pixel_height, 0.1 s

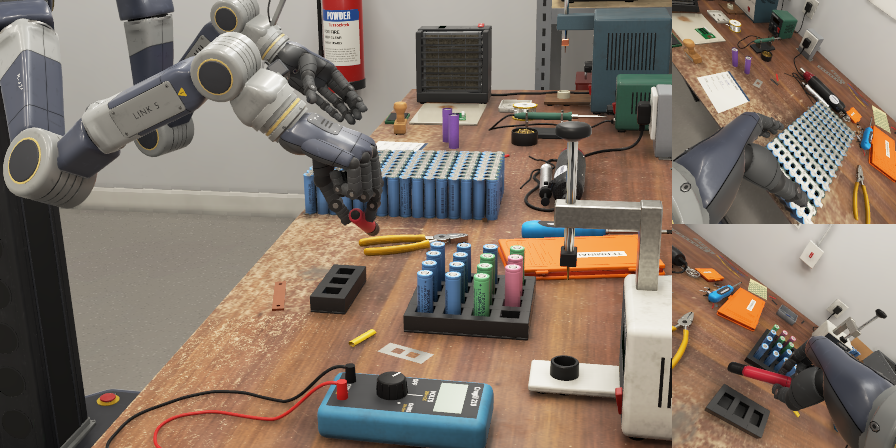R 12 374 1144, 17 98 4, 96 -16 -21, 6, tips 16 31 124, 16 60 126, 7 44 68, -10 41 61, -21 40 55. L -14 341 1641, 39 59 -71, -69 -33 -65, 96, tips 15 12 123, 21 -106 124, 4 -106 125, -13 -107 122, -28 -104 102. Camera 495, -1 32 95, 100 4 0

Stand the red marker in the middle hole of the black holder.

R352201133478491500494t500506499i500495498m500500500r500500500l500500500 L335102154500500500500
